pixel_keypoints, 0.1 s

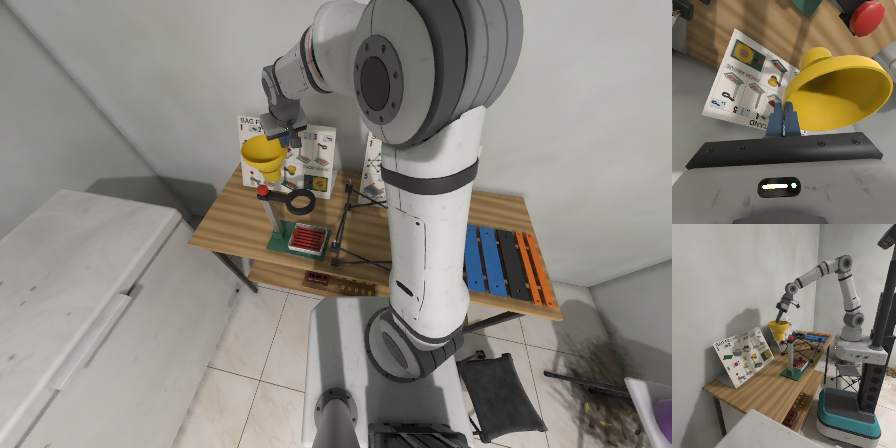R -155 -245 673, -21 19 96, -88 39 -27, 2. Base. Camera 790, 0 -55 -83

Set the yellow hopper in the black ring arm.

R461334429461375440457376443 B500500500
